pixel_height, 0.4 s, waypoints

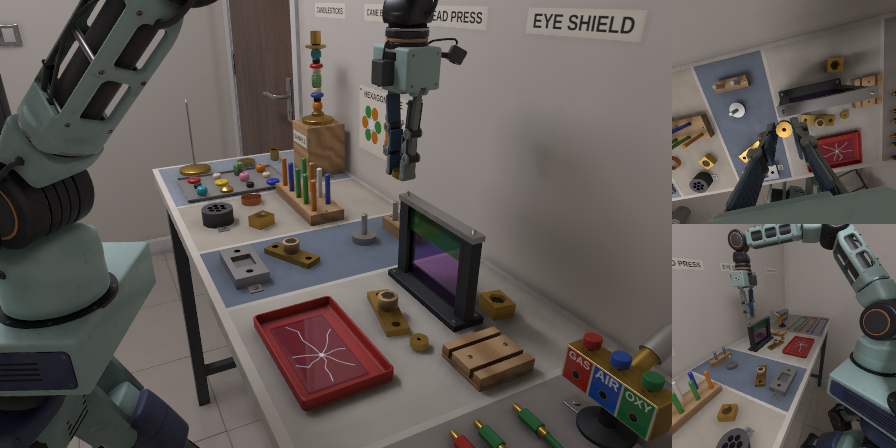R 102 253 789, -1 100 0, 47 0 -88, 25. Base. Camera 461, -1 41 91, 100 1 0

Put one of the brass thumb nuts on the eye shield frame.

R409174189501477499476 B500500500
